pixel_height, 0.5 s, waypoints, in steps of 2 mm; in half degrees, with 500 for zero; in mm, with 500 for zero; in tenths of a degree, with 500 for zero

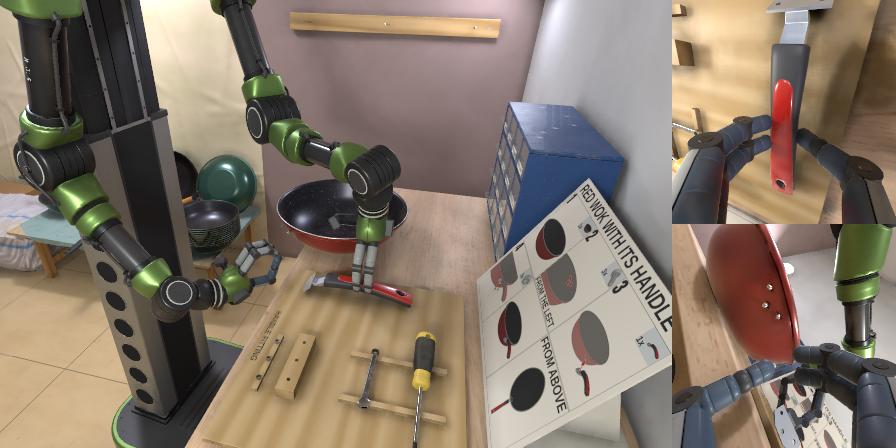R -119 517 785, 78 -41 47, -25 -90 -36, 16, tips 0 -17 129, 12 17 131, -12 16 131. L 67 515 680, -9 94 -33, 24 34 91, 22, tips 0 20 144, 12 -20 146, -12 -19 146. Base. Camera 1439, 1 49 87, 100 -2 0

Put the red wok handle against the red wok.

R280249463500500500501t500500500i500500500m500500500 L365271474493503495485t500477490i500521492m500521492
